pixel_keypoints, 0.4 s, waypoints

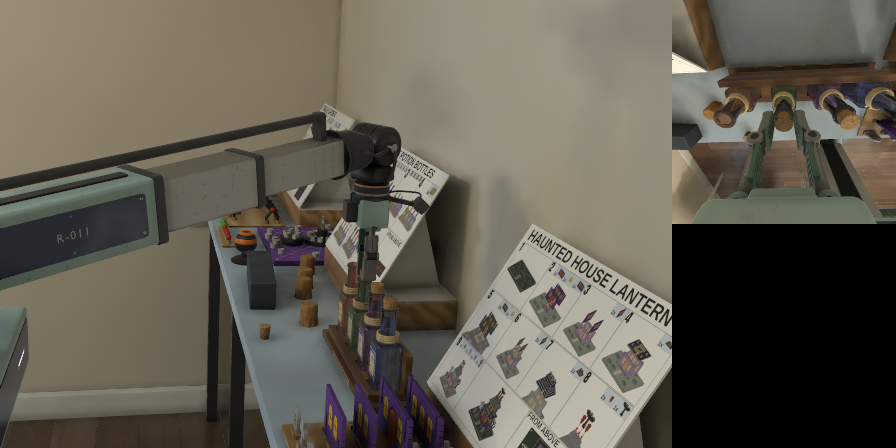R 55 82 1518, -5 97 25, 21 26 -94, 26. Base. Camera 1429, 5 -97 -25

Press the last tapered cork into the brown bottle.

R533467500525557503533572496 B500500500
